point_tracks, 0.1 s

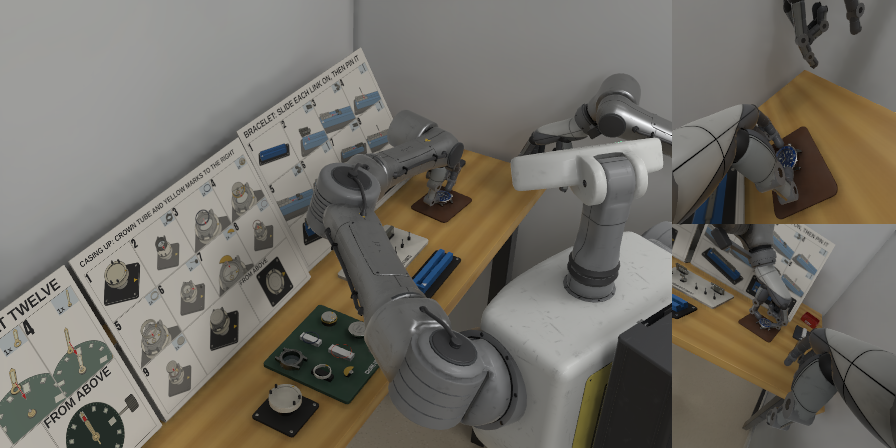R 423 -92 1907, -8 87 49, -83 -33 45, 49, tips 11 6 134, 16 96 136, 7 47 80, -11 44 71. L 223 -59 1957, 2 80 61, -57 50 -65, 20, tips 16 -25 121, 17 -75 122, 7 -47 74, -11 -44 66. Base. Camera 1120, 0 -81 -59
0: (552.6, 124.3, 1.848)
1: (557.1, 183.3, 1.892)
2: (525.7, 172.9, 1.922)
3: (0.011, 0.006, 0.134)
4: (0.016, 0.096, 0.136)
5: (0.007, 0.047, 0.080)
6: (-0.011, 0.044, 0.071)
10: (444.0, 146.7, 1.884)
11: (436.3, 199.6, 1.944)
12: (445.8, 190.4, 1.970)
13: (0.016, -0.025, 0.121)
14: (0.017, -0.075, 0.122)
15: (0.007, -0.047, 0.074)
16: (-0.011, -0.044, 0.066)
base: (0.000, 0.000, 0.000)

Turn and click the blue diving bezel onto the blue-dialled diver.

0: (552.3, 124.2, 1.849)
1: (556.9, 183.2, 1.893)
2: (525.4, 172.9, 1.924)
10: (443.9, 147.8, 1.887)
11: (437.8, 199.1, 1.951)
12: (443.8, 193.3, 1.967)
13: (0.016, -0.032, 0.121)
14: (0.018, -0.070, 0.122)
15: (0.007, -0.048, 0.075)
